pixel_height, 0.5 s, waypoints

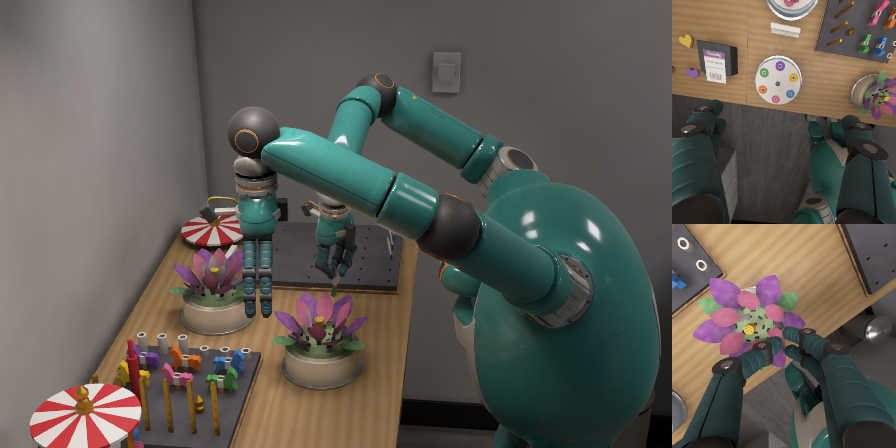R -19 937 1670, -2 98 21, 63 -15 76, 0, tips 0 -10 146, 12 7 147, -12 8 147. L -121 707 1228, 0 100 -1, 2 1 100, 126, tips 0 75 145, 12 -74 147, -12 -74 147. Base. Camera 1148, -1 45 89, 100 2 0

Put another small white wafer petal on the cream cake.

R322306163505476500499t500506498i500495498m500496499 L262281440500500500500 B500500500
